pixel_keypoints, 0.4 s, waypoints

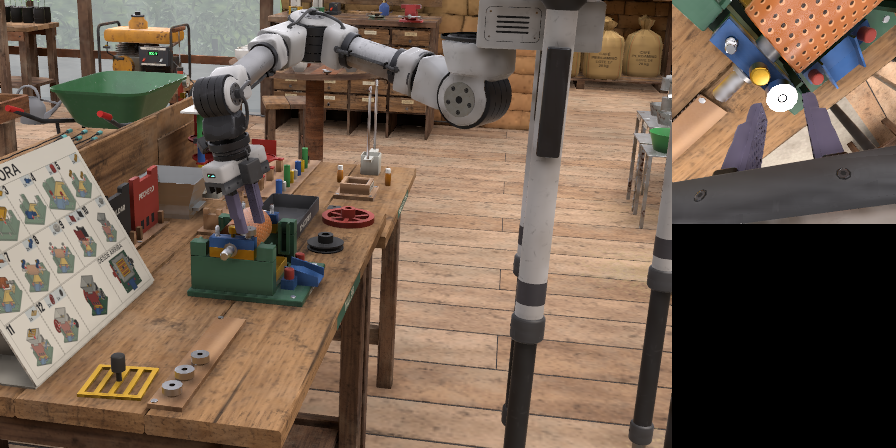R -148 -5 1510, 20 91 37, 60 -41 69, 33. Base. Camera 1399, 2 -95 -30

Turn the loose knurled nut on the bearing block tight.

R376430482413519497417487498 B500500500
